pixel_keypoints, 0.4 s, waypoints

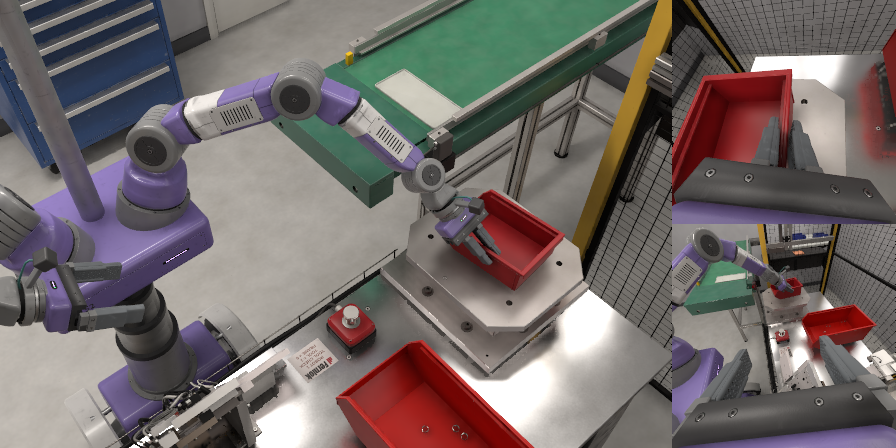R -327 104 1095, 79 -3 61, 52 57 -64, 94. L 319 63 1483, 65 71 26, -70 70 -16, 17. Camera 1378, -3 -65 -76

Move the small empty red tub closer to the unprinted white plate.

R207611500 L593490497626556499632546497
